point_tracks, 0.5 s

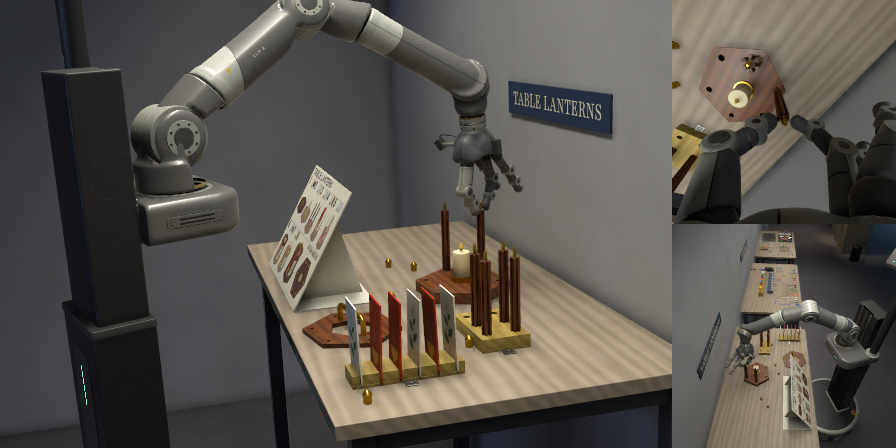R 330 -48 1952, 14 94 31, 66 -32 68, 17, tips 0 -21 176, 30 116 163, 0 19 178, -30 116 164. Base. Camera 614, -6 -97 -23
0: (474.5, 151.3, 1.915)
1: (475.0, 204.6, 1.939)
2: (483.9, 199.6, 1.965)
3: (0.000, -0.021, 0.176)
4: (0.030, 0.116, 0.163)
5: (0.000, 0.019, 0.178)
6: (-0.030, 0.116, 0.164)
base: (0.000, 0.000, 0.000)

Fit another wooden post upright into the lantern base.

0: (473.9, 135.6, 1.900)
1: (474.3, 189.6, 1.924)
2: (483.6, 184.6, 1.950)
3: (0.000, -0.022, 0.176)
4: (0.030, 0.124, 0.157)
5: (0.000, 0.020, 0.178)
6: (-0.030, 0.125, 0.157)
base: (0.000, 0.000, -0.001)
